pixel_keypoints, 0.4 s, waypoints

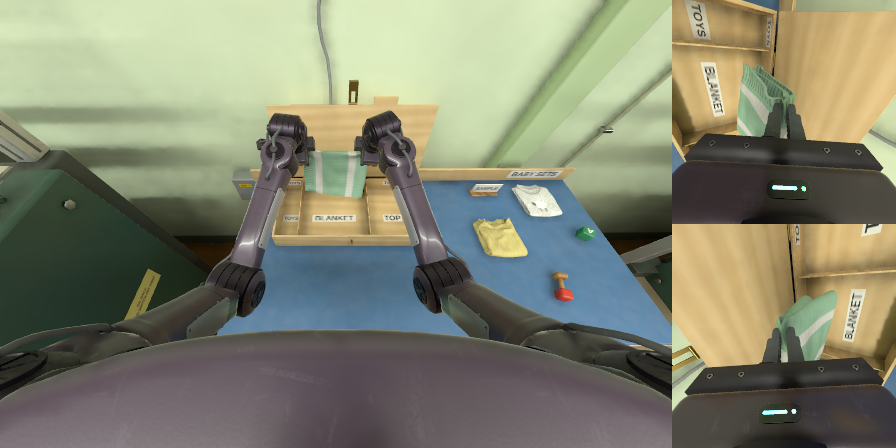R 91 -227 725, -8 -4 100, -5 100 4, 8. L -98 -226 725, 7 -5 100, -5 -100 -4, 8. Base. Head 0 57. Camera 785, 0 -54 -84

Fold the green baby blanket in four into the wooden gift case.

R536375503527388503527397503 L460375503469388503469397502
